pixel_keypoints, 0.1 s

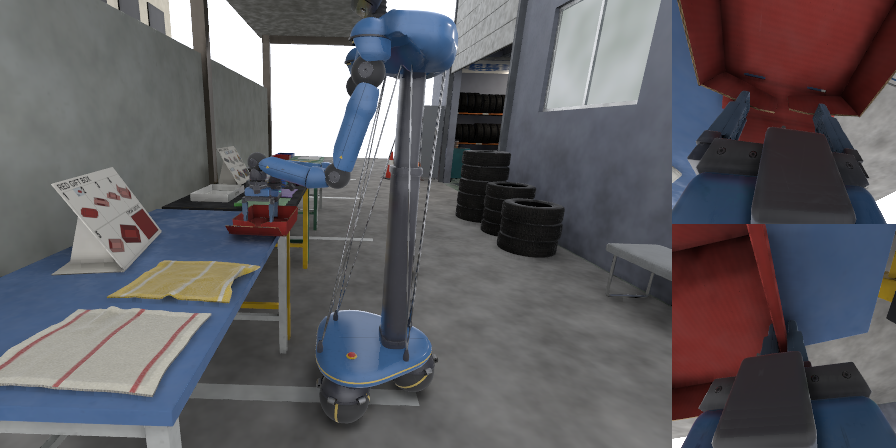R -292 -52 1716, -3 95 32, 5 -32 95, 14. L -310 -23 1435, -3 96 26, 100 4 -2, 92. Base. Camera 1232, 3 -97 -26

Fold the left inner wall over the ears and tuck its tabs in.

R438450502438487507439485499 L422449501438494501408492501 B500500500
